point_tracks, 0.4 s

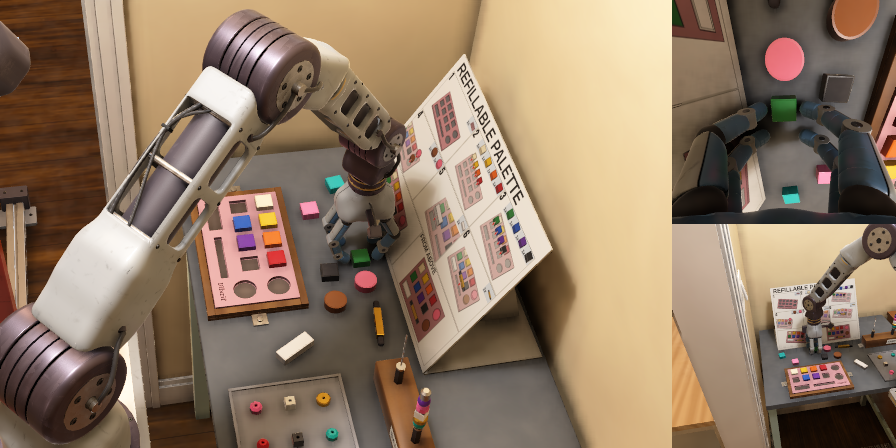R 38 36 1839, -7 67 74, -98 10 -18, 36, tips 18 -26 147, 18 26 146, -18 26 146, -18 -26 147. Base. Camera 1401, 6 -67 -74
0: (364.0, 194.9, 1.750)
1: (374.3, 243.1, 1.844)
2: (341.3, 246.7, 1.834)
3: (0.018, -0.026, 0.147)
4: (0.018, 0.026, 0.146)
5: (-0.018, 0.026, 0.146)
6: (-0.018, -0.026, 0.147)
base: (0.000, 0.000, 0.000)

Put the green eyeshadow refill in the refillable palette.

0: (363.8, 195.2, 1.750)
1: (371.5, 243.7, 1.843)
2: (343.9, 246.6, 1.835)
3: (0.018, -0.021, 0.147)
4: (0.018, 0.022, 0.146)
5: (-0.018, 0.022, 0.146)
6: (-0.018, -0.020, 0.146)
